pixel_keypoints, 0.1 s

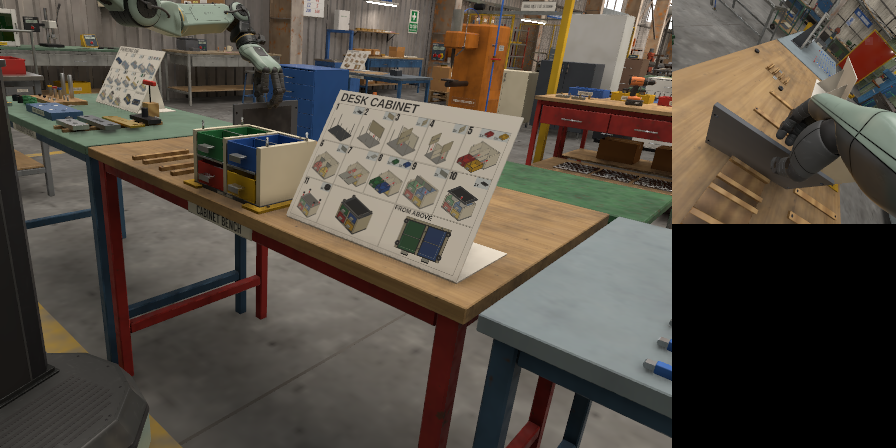R -209 -372 1547, -7 94 34, 77 27 -58, 32, tips 19 30 148, 31 82 150, 8 81 150, -13 48 80. Base. Camera 1233, 6 -94 -34

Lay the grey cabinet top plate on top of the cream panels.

R431260503424319504437323501t500500500i500500500m501500500r500500499 B500500500
